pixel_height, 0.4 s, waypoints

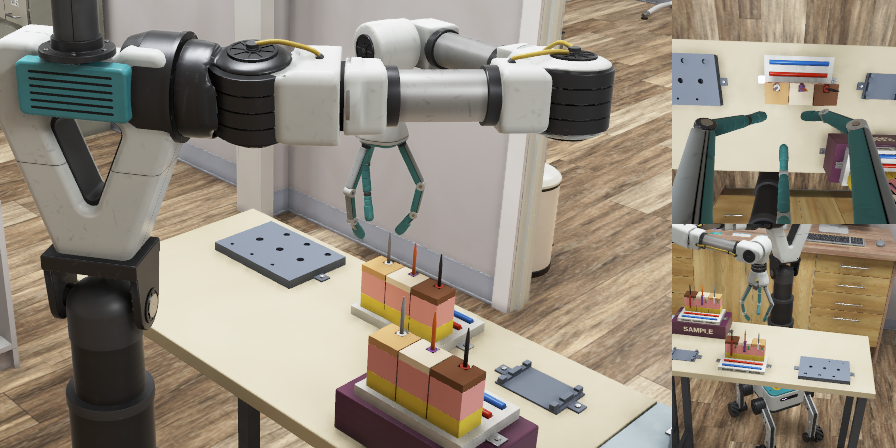R 85 710 1515, 0 100 0, 28 0 -96, 60, tips 0 -36 200, 31 18 200, -31 18 200. Base. Camera 902, 1 42 91, 100 -3 0

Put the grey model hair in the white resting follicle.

done
